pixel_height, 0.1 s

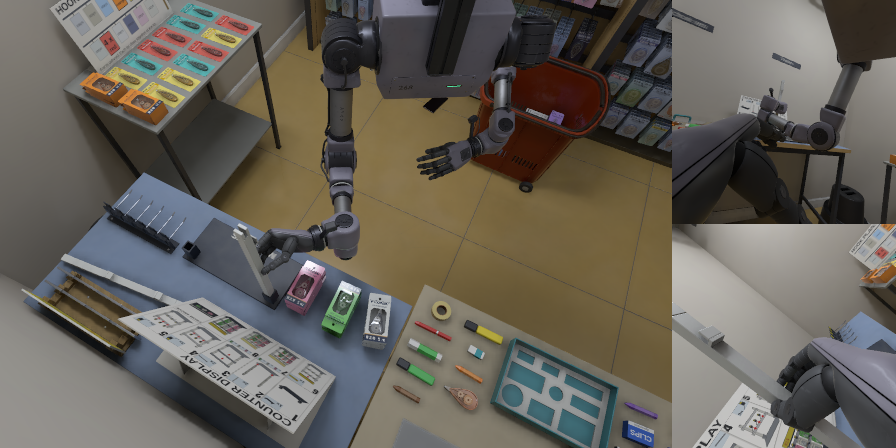R -178 855 359, -56 -1 -83, -83 -4 56, 14, tips 15 32 124, 22 61 125, 5 61 125, -12 61 121, -31 61 109. L 275 1019 798, -88 46 13, 38 50 78, 96, tips 15 12 123, 26 -105 124, 5 -106 125, -16 -106 122, -40 -102 103. Base. Camera 1072, -1 88 48, 100 1 0

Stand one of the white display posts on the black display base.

R259266213500500500486t505536483i498480492m500491496r500496499l500499500 L424156053 B500500500
